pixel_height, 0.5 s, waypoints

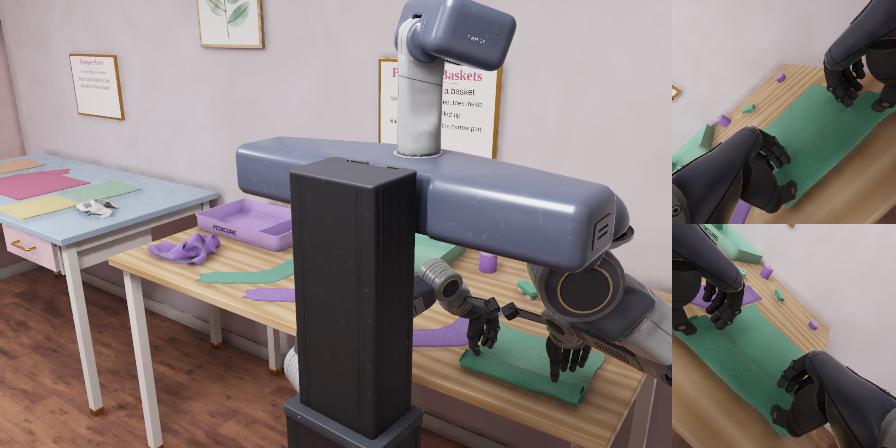R 430 687 1070, 2 100 9, 45 -9 89, 25, tips 15 28 124, 21 67 125, 4 68 125, -13 69 121, -28 71 109. L 302 686 1167, 8 100 5, -73 10 -68, 25, tips 15 -28 124, 21 -67 125, 4 -69 125, -13 -69 122, -28 -71 109. Base. Camera 751, -1 32 95, 100 2 0

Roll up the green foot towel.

R552382043522501483503t500498500i500501500m500500500r500500500l500500500 L478357042522500484503t500503500i500499500m499500500r500500500l500500500 B500500500
